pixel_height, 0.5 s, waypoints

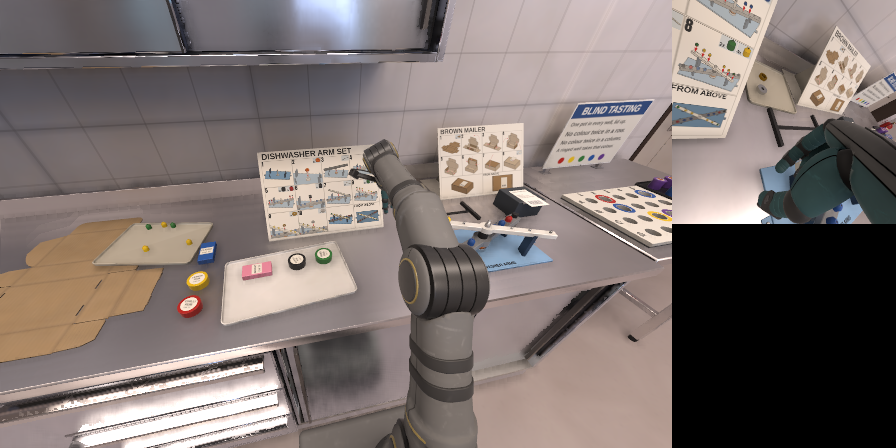R 157 397 601, 1 100 0, 65 0 76, 13, tips 13 21 104, 13 57 105, 5 37 62. Base. Camera 564, 0 61 80, 100 0 0

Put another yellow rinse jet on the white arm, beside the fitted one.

R388207167500500500501t500499501i500500500m500500500 B517647498
